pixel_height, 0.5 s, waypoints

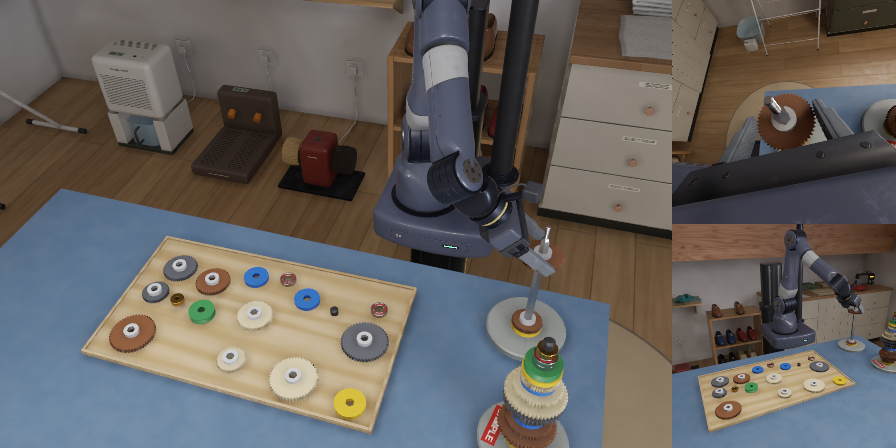R 308 794 766, 71 70 -7, -10 -1 -100, 74. Base. Camera 1017, -4 68 73, 100 6 0

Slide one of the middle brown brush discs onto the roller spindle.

R530299094500500500490 B500500500
